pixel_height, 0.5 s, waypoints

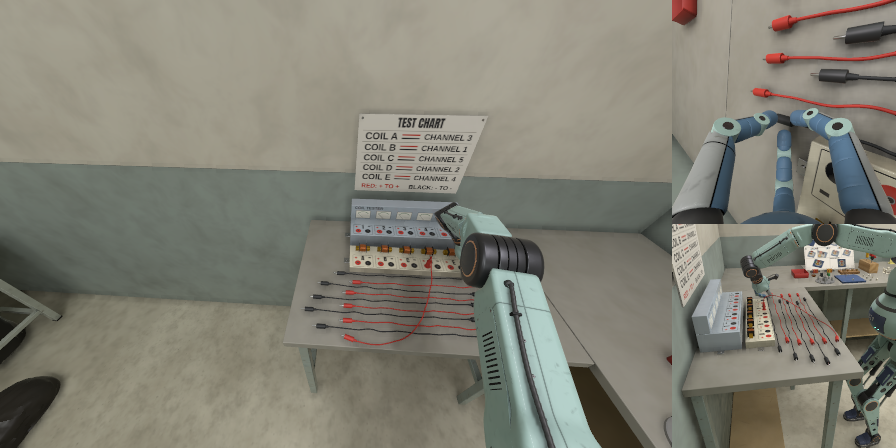R 519 650 480, 58 73 -36, -63 68 38, 18, tips 0 -17 147, 15 8 147, -15 9 147. Base. Camera 691, 0 66 75, 100 0 0

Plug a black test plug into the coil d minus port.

R481277016500498500501t500500500i500500500m500500500 B500500500
